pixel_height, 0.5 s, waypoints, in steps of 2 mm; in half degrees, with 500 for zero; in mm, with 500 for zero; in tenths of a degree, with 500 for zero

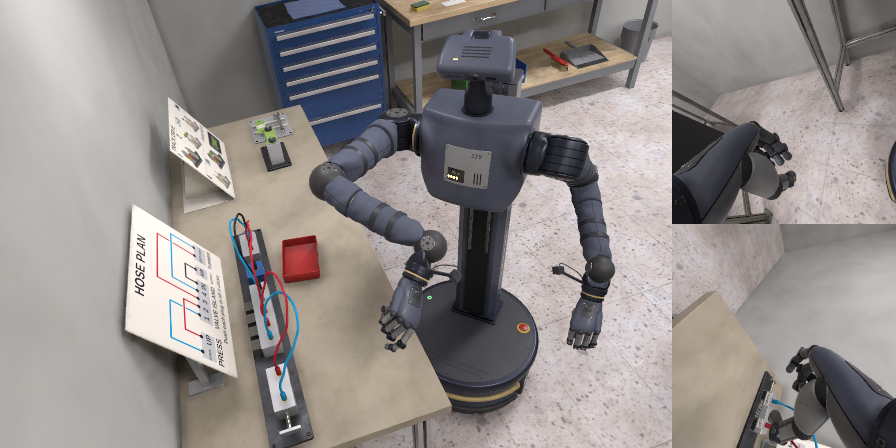R -14 931 673, -70 71 -5, 7 0 -100, 39, tips 15 10 115, 15 85 116, 6 43 74, -10 40 66, -21 39 59. L 522 1277 854, 0 100 0, 49 0 87, 15, tips 15 -32 124, 21 -62 125, 4 -62 126, -12 -63 122, -28 -65 109. Base. Camera 1936, -9 66 75, 99 13 0

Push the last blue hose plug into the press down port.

done
